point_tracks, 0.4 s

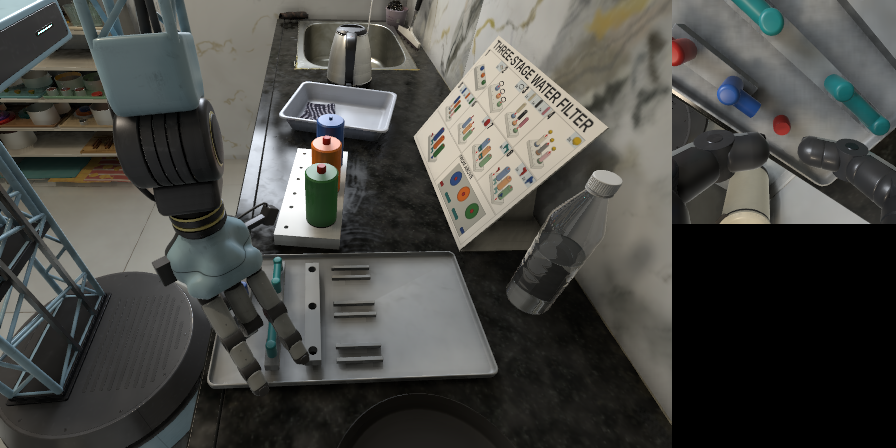R -151 135 536, 3 77 63, 67 46 -59, 20, tips 0 -23 157, 30 124 157, 0 20 160, -30 122 159. Base. Camera 516, 3 -72 -69
0: (212.2, 256.3, 0.459)
1: (225.6, 306.6, 0.547)
2: (239.1, 323.0, 0.524)
3: (0.000, -0.023, 0.157)
4: (0.030, 0.124, 0.157)
5: (0.000, 0.020, 0.160)
6: (-0.030, 0.122, 0.159)
base: (0.000, 0.000, 0.000)

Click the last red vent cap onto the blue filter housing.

0: (216.0, 270.4, 0.479)
1: (228.3, 316.8, 0.566)
2: (241.5, 333.1, 0.543)
5: (0.000, 0.021, 0.161)
6: (-0.030, 0.126, 0.156)
